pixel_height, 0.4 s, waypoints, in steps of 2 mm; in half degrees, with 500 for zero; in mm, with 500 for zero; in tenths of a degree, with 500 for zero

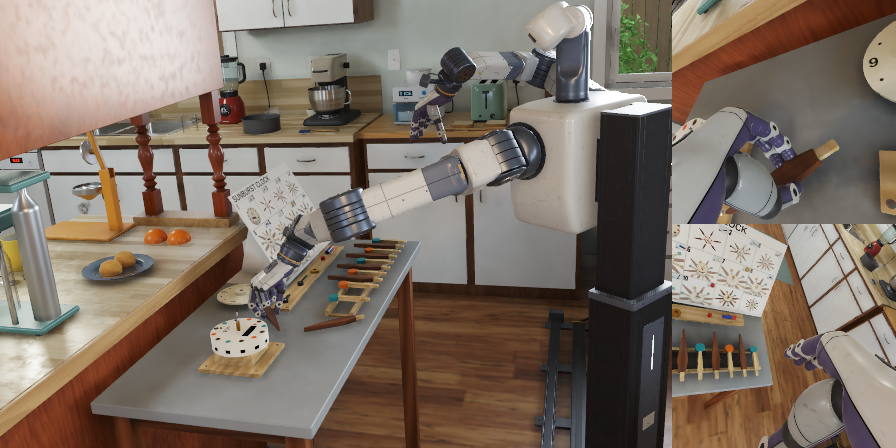R 223 403 1999, 0 100 0, -60 0 80, 96, tips 15 -12 123, 21 106 124, 4 106 125, -13 107 122, -28 104 102. L -225 753 1702, 0 100 0, 95 0 30, 20, tips 15 -30 124, 23 -64 125, 6 -64 125, -9 -40 60, -21 -40 55. Base. Camera 1593, -2 30 95, 100 8 0

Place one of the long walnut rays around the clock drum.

R428136595 L268279467500484500485t502482494i499510497m500509496r500500497l500500499 B500500500
